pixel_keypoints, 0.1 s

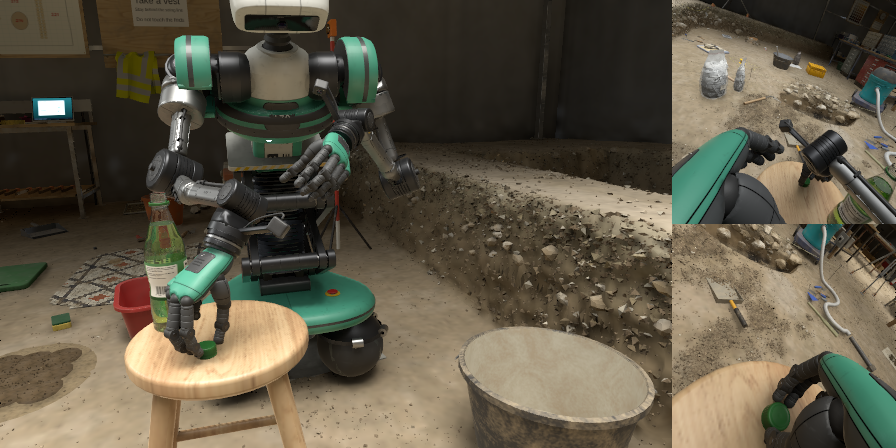R -196 177 687, 4 97 22, -64 20 -74, 27, tips 15 25 124, 24 66 126, 6 68 125, -10 40 66, -21 39 59. L -76 -78 824, -74 65 -15, -35 -19 91, 96, tips 15 10 124, 21 -104 125, 4 -104 125, -13 -105 122, -28 -103 103. Camera 795, -3 -97 -23

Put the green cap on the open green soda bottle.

R361560500378668491361680510t501519495i499493498m500493497r500500497l500500498 Lt500500500i500501501m500500500r500501500l500500500
